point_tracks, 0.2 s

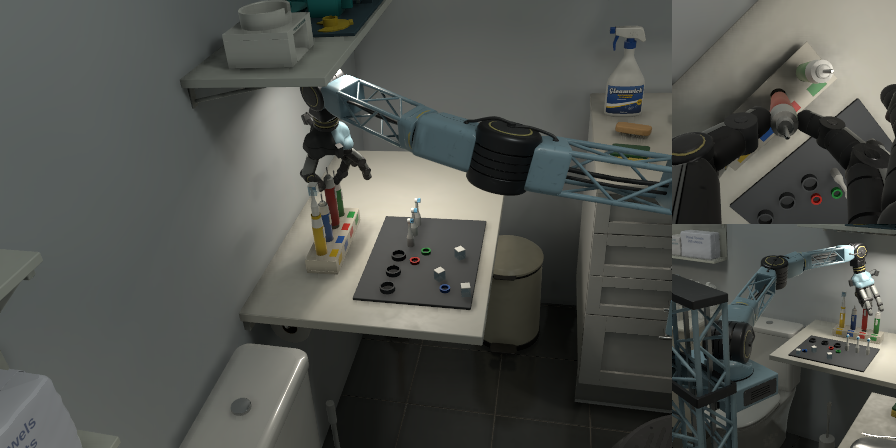R -18 -110 1684, 3 69 72, 86 -39 34, 21, tips 0 -23 176, 30 94 177, 0 21 178, -30 94 176. Base. Camera 1800, -12 -84 -52
0: (326.0, 142.1, 1.597)
1: (321.0, 182.3, 1.677)
2: (334.9, 176.4, 1.691)
3: (0.000, -0.023, 0.176)
4: (0.030, 0.094, 0.177)
5: (0.000, 0.021, 0.178)
6: (-0.030, 0.094, 0.176)
base: (0.000, 0.000, 0.000)

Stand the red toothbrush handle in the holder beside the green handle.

0: (325.7, 142.2, 1.599)
1: (322.7, 181.3, 1.681)
2: (331.6, 177.6, 1.690)
3: (0.000, -0.012, 0.171)
4: (0.030, 0.095, 0.176)
5: (0.000, 0.004, 0.171)
6: (-0.030, 0.095, 0.176)
